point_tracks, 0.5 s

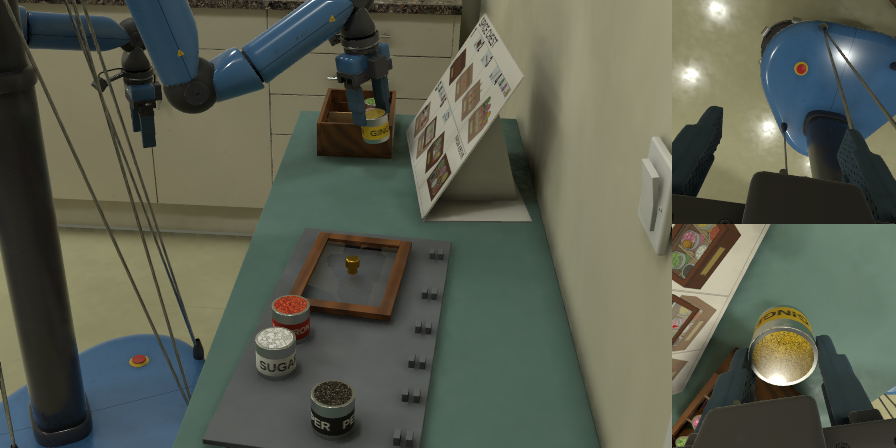R 65 -207 1601, 16 86 49, -72 44 -54, 51. L -431 -203 1936, -1 89 46, 40 43 -81, 94. Base. Camera 1542, 1 -89 -46
0: (361.0, 50.1, 1.542)
1: (383.2, 104.8, 1.620)
2: (356.6, 118.9, 1.582)
10: (137.6, 81.3, 1.880)
11: (148.5, 141.6, 1.889)
12: (137.6, 124.4, 1.982)
base: (0.000, 0.000, 0.000)

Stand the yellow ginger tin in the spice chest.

0: (368.3, 29.6, 1.649)
1: (382.4, 84.3, 1.725)
2: (359.8, 93.1, 1.693)
10: (137.6, 81.3, 1.881)
11: (148.6, 141.6, 1.890)
12: (137.7, 124.4, 1.982)
